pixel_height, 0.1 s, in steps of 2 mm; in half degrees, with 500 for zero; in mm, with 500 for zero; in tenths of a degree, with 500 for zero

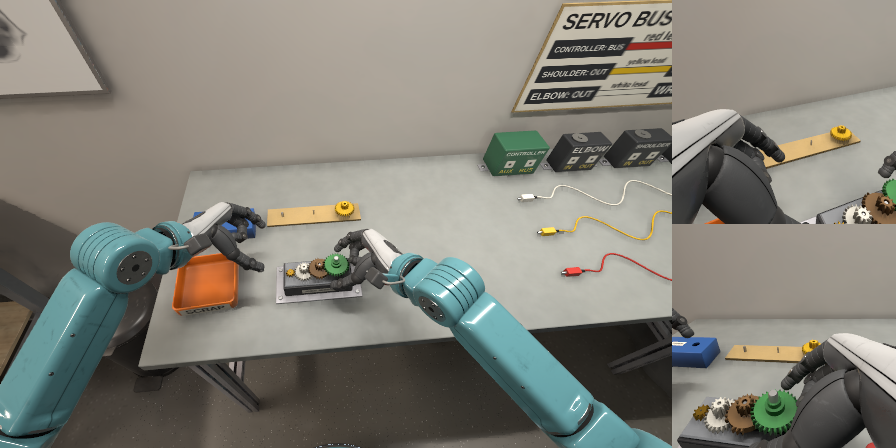R 5 511 308, -71 71 6, 8 0 100, 41, tips 15 9 124, 15 85 126, 6 44 75. L -135 465 324, 62 78 7, 11 1 -99, 51, tips 15 -2 124, 15 -91 125, 6 -44 74. Base. Camera 1334, 0 79 62, 100 0 0

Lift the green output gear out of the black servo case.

R338264412500500500501t500500500i500501500m500500500 L268252435499501501501t500500500i500500500m500500500 B500500500
